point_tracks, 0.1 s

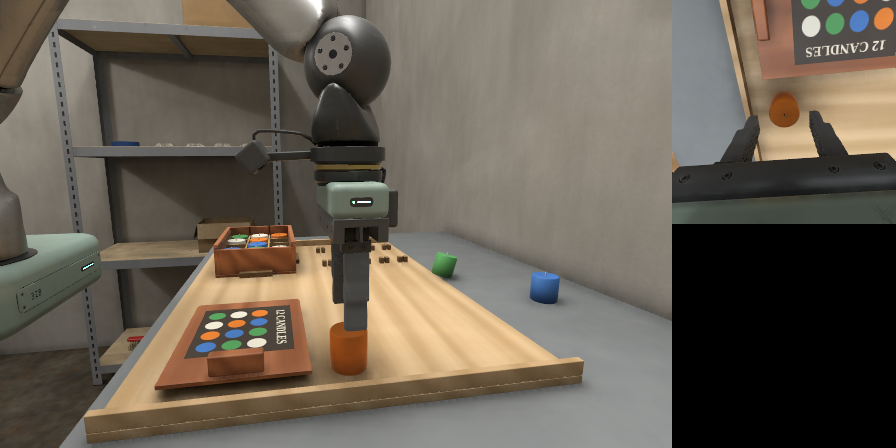R 12 79 355, 1 99 16, -16 -16 97, 56. Base. Camera 1013, -1 -99 -16
0: (346.7, 180.7, 0.335)
1: (355.6, 317.9, 0.318)
2: (340.5, 289.0, 0.391)
base: (0.000, 0.000, 0.000)

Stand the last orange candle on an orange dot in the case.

0: (346.6, 191.3, 0.337)
1: (355.6, 328.4, 0.320)
2: (340.6, 297.7, 0.393)
